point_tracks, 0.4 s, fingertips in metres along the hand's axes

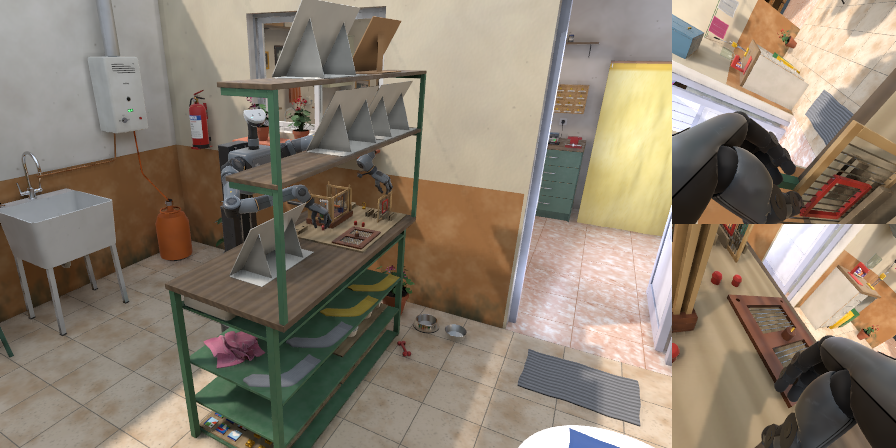R -82 8 2364, 0 93 36, 100 -1 3, 37, tips 17 20 124, 26 73 125, 6 73 125, -13 40 67. L 292 -195 2649, 23 78 58, -86 -11 49, 18, tips 17 -30 123, 25 -64 125, 6 -64 124, -13 -40 66. Base. Camera 1857, 0 -93 -36
0: (319.5, 203.3, 2.321)
1: (314.5, 224.5, 2.363)
2: (325.0, 224.4, 2.365)
3 thumb: (0.017, 0.020, 0.124)
4 index: (0.026, 0.073, 0.125)
5 middle: (0.006, 0.073, 0.125)
6 ring: (-0.013, 0.040, 0.067)
10: (380.1, 173.8, 2.579)
11: (380.6, 190.4, 2.658)
12: (386.3, 190.9, 2.640)
13 thumb: (0.017, -0.030, 0.123)
14 index: (0.025, -0.064, 0.125)
15 middle: (0.006, -0.064, 0.124)
16 ring: (-0.013, -0.040, 0.066)
base: (0.000, 0.000, 0.000)

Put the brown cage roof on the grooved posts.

0: (333.1, 203.3, 2.329)
1: (327.8, 224.5, 2.371)
2: (338.3, 224.4, 2.373)
6 ring: (-0.013, 0.040, 0.066)
10: (380.9, 177.3, 2.593)
11: (381.9, 193.8, 2.671)
12: (386.3, 194.2, 2.656)
13 thumb: (0.017, -0.034, 0.123)
14 index: (0.025, -0.059, 0.124)
15 middle: (0.006, -0.059, 0.124)
16 ring: (-0.013, -0.041, 0.066)
